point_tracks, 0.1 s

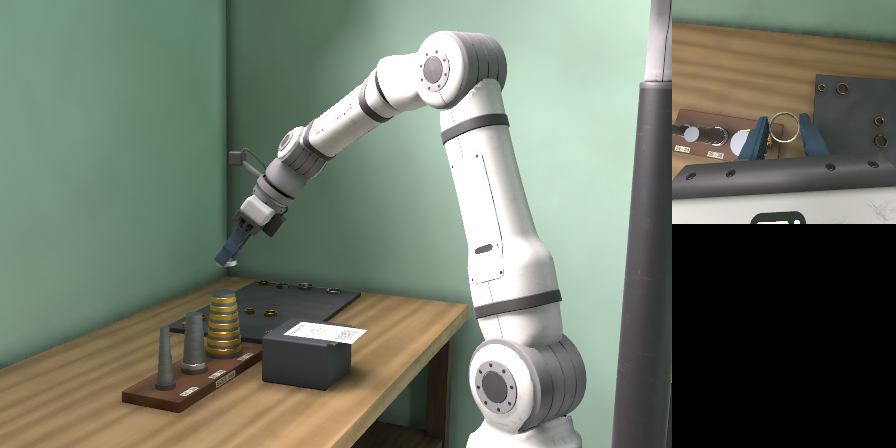R -188 53 1415, -60 76 23, 16 -16 97, 36. Base. Camera 465, 2 -99 -17
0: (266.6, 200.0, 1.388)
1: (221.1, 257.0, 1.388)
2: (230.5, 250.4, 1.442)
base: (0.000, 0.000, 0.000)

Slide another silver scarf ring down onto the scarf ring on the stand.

0: (256.7, 207.2, 1.340)
1: (210.9, 266.4, 1.342)
2: (219.4, 260.3, 1.390)
